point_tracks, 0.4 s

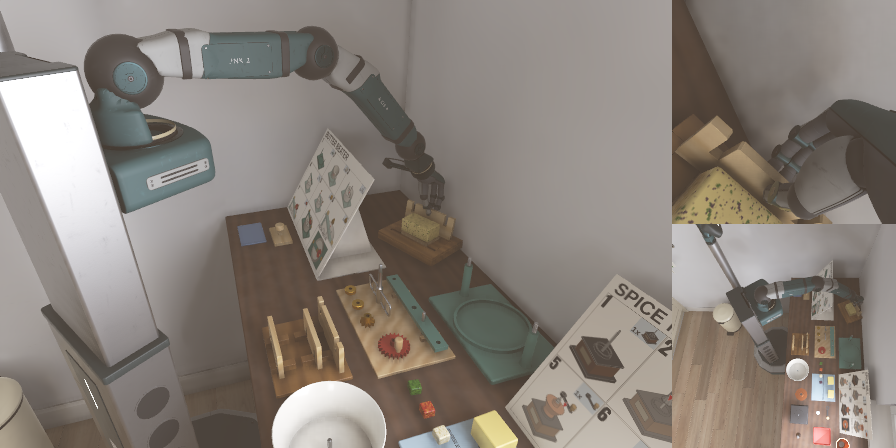R 271 -41 1228, 4 93 38, 76 -28 59, 5, tips 13 37 124, 24 56 124, 7 57 126. Base. Camera 1456, -2 -87 -50
0: (431.2, 167.9, 1.183)
1: (426.7, 209.7, 1.221)
2: (432.1, 207.5, 1.235)
3: (0.013, 0.037, 0.124)
4: (0.024, 0.056, 0.124)
5: (0.007, 0.057, 0.126)
base: (0.000, 0.000, 0.000)

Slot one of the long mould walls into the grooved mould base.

0: (430.5, 170.4, 1.186)
1: (426.5, 211.9, 1.224)
2: (430.8, 210.2, 1.236)
3: (0.016, 0.051, 0.119)
4: (0.023, 0.052, 0.123)
5: (0.006, 0.047, 0.121)
